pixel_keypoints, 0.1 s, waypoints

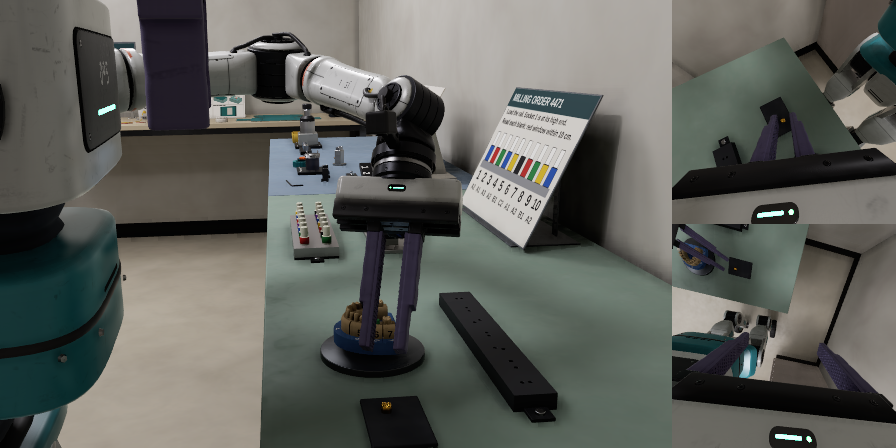R -78 -67 346, 1 97 23, 17 23 -96, 128. L 47 112 656, -13 93 -35, -97 -5 25, 22. Base. Camera 336, -2 -97 -23

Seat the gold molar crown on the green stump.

R332068500 L553534483529708475572711483 B500500500
